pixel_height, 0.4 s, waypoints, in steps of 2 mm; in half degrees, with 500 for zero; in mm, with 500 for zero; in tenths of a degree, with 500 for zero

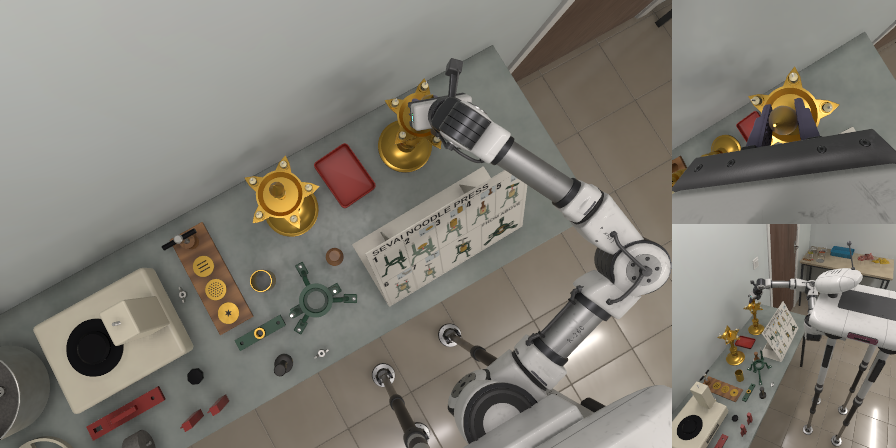R 184 961 355, -12 86 50, 98 3 19, 30. Base. Camera 2056, 0 99 10, 100 0 0

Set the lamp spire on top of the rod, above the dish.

R423104541500500500489 B500500500
